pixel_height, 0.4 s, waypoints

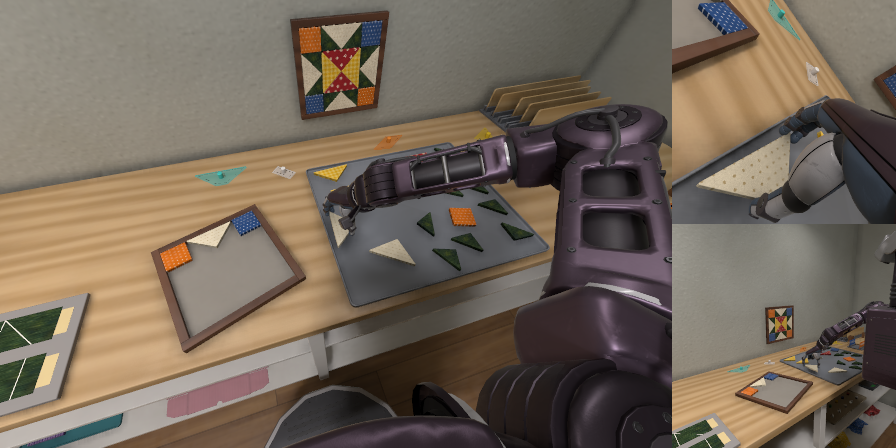R 9 480 390, 1 100 0, -63 0 77, 68, tips 13 -1 104, 20 79 105, 5 80 105, -9 34 53, -18 33 48. Base. Head -17 52. Camera 518, 0 78 62, 100 0 0

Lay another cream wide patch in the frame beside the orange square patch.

R339219041500500500485t500504501i500497500m500499500r500500499l500500499
